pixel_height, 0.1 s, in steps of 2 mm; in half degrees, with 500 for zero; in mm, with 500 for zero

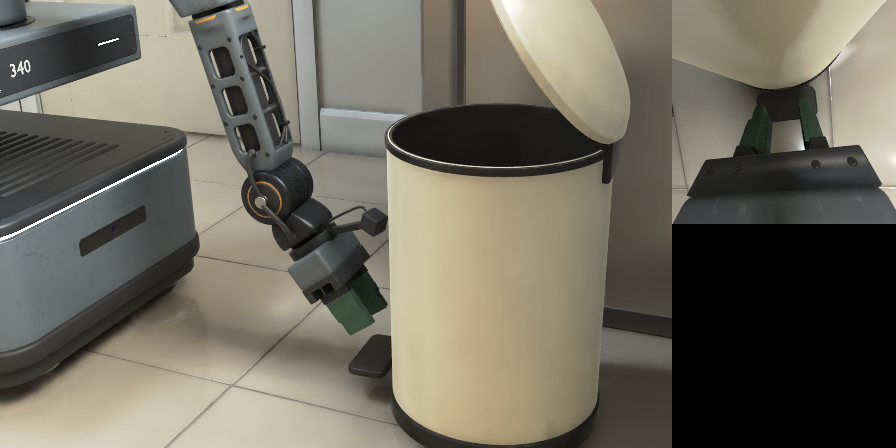R 11 543 1041, 54 81 -23, -40 0 -92, 35. Camera 641, -2 38 93, 100 4 0

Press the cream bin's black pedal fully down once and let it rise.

R347284067500500500535
